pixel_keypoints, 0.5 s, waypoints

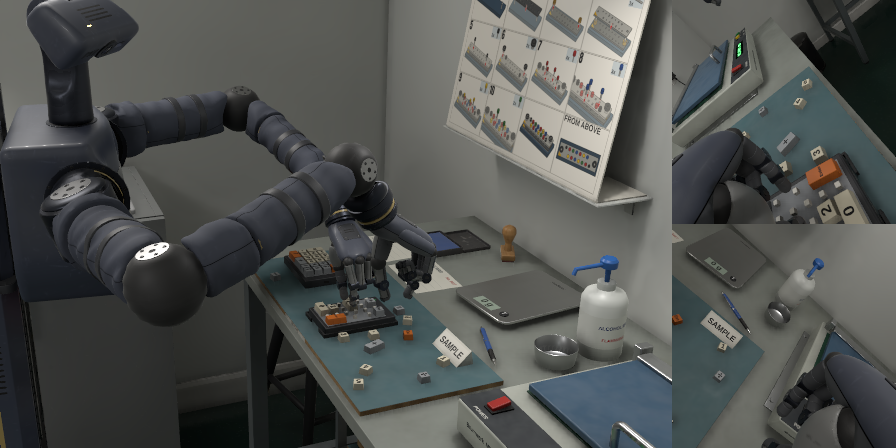R 90 98 1320, -9 94 33, 90 -7 43, 12, tips 15 28 124, 15 66 126, 6 43 74, -10 40 66, -21 39 60. L 23 134 1665, 5 96 27, -41 -22 88, 13, tips 15 -27 125, 15 -66 125, 6 -43 74, -10 -40 66, -21 -39 59. Base. Camera 793, 1 -93 -36

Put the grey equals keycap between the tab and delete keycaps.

R569484500553599500568597499t500500500i500500500m500500500r500500500l500500500 L561518519557602522563610526t500500500i500501500m500500500r500500499l500500500 B500500500
